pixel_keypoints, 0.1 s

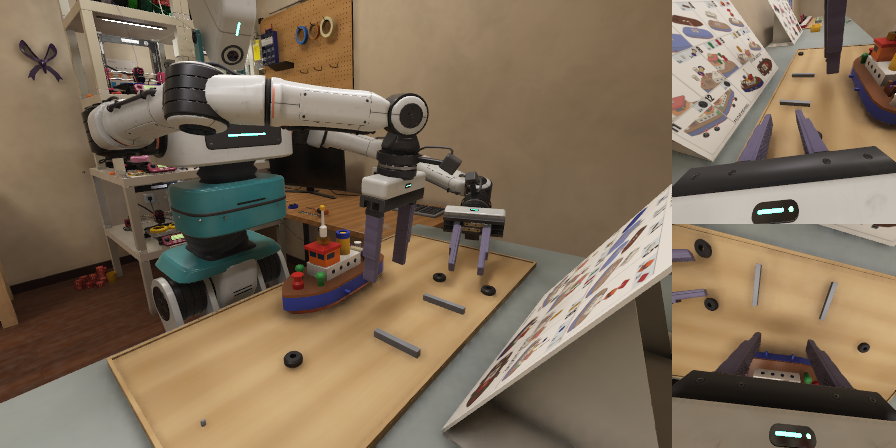R 90 74 598, -5 94 35, -65 23 -72, 84. L 266 84 677, -38 65 -66, -90 -10 42, 44. Base. Camera 1161, -3 -96 -29

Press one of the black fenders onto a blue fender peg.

R556465500 L634503500612557501645564500 B499500500
